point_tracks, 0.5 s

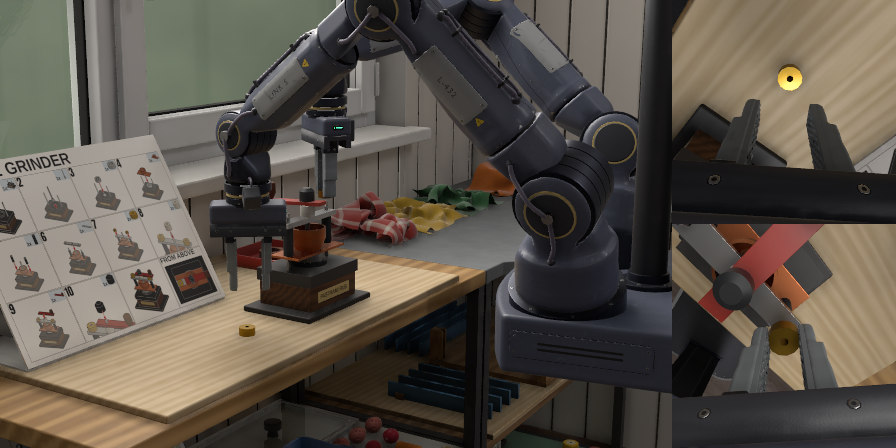R -17 -59 1761, 0 98 22, -36 -20 91, 22. L -129 86 1598, 0 98 22, -100 2 -5, 36. Base. Camera 520, 0 -98 -22
0: (324.7, 114.2, 1.735)
1: (329.3, 189.4, 1.742)
2: (320.4, 184.9, 1.780)
10: (247.0, 201.5, 1.572)
11: (229.8, 280.8, 1.596)
12: (267.7, 280.0, 1.599)
base: (0.000, 0.000, 0.000)

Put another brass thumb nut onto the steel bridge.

0: (325.1, 114.1, 1.735)
1: (327.3, 188.1, 1.752)
2: (323.1, 185.9, 1.770)
10: (243.7, 212.5, 1.565)
11: (225.8, 292.1, 1.588)
12: (263.9, 291.0, 1.595)
